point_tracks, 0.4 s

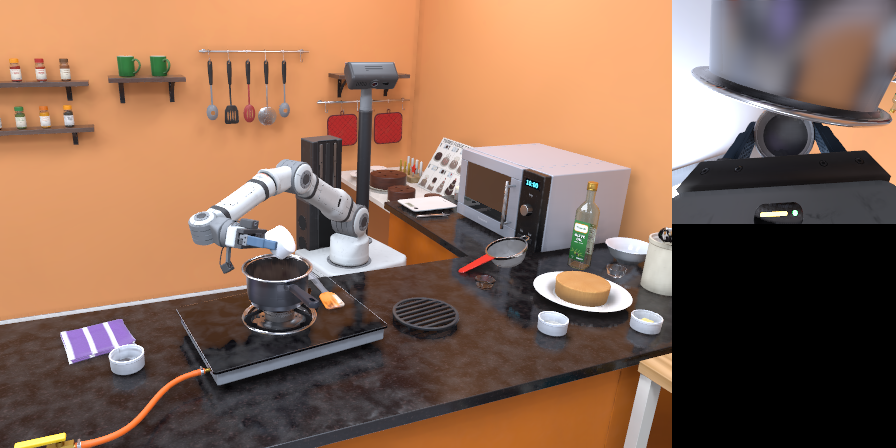R -132 49 1339, 91 17 -39, 39 1 92, 75. Base. Camera 740, 2 -94 -33
0: (237.6, 234.7, 1.386)
1: (269.8, 244.1, 1.295)
2: (289.0, 243.2, 1.383)
base: (0.000, 0.000, 0.000)

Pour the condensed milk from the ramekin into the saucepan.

0: (237.5, 234.5, 1.386)
1: (270.3, 244.0, 1.298)
2: (288.3, 243.1, 1.380)
